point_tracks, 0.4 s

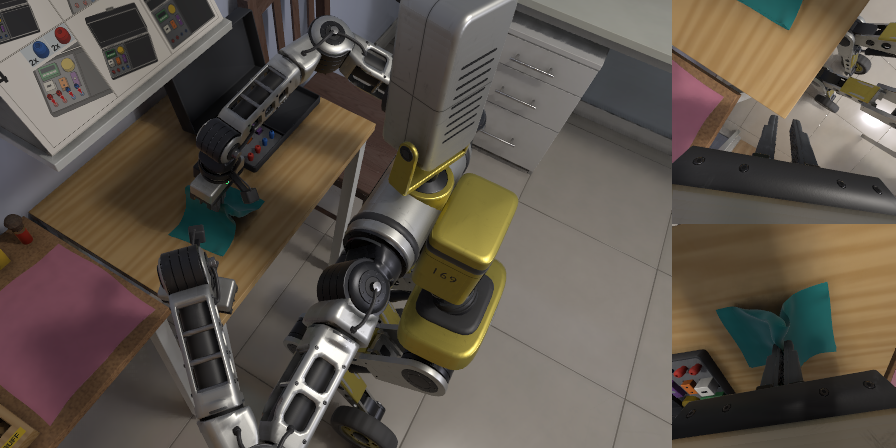R -244 -42 1064, -21 48 85, -46 72 -52, 3. L -224 143 911, -7 38 92, 98 18 0, 18. Base. Camera 939, 9 -55 -83
0: (217.0, 169.5, 0.962)
1: (219.0, 198.7, 1.070)
2: (212.5, 206.7, 1.058)
10: (195.3, 286.3, 0.800)
11: (218.3, 306.5, 0.911)
12: (196.8, 302.6, 0.911)
base: (0.000, 0.000, 0.000)

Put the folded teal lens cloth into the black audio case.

0: (220.4, 153.0, 0.940)
1: (222.2, 184.5, 1.048)
2: (214.7, 193.2, 1.035)
10: (195.3, 286.5, 0.801)
11: (218.4, 306.6, 0.911)
12: (196.8, 302.8, 0.911)
